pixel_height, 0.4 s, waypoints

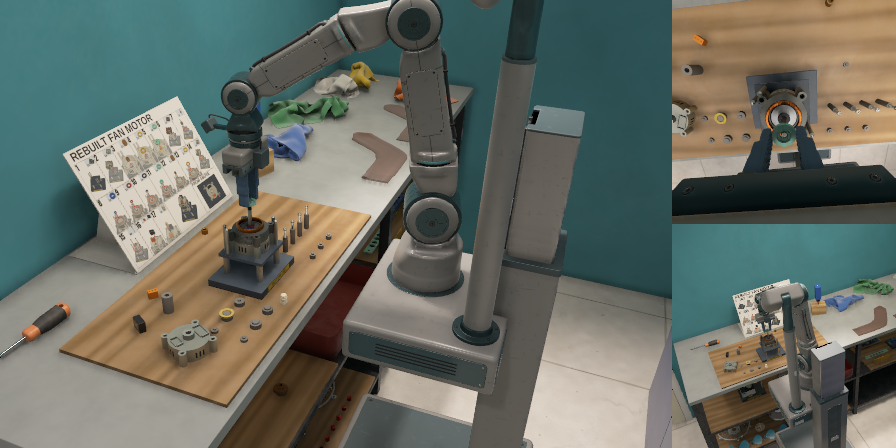R -168 626 1221, 1 100 0, 38 0 92, 28. Base. Camera 827, 1 49 87, 100 -2 0

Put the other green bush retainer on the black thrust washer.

R248211165500500500496 B500500500
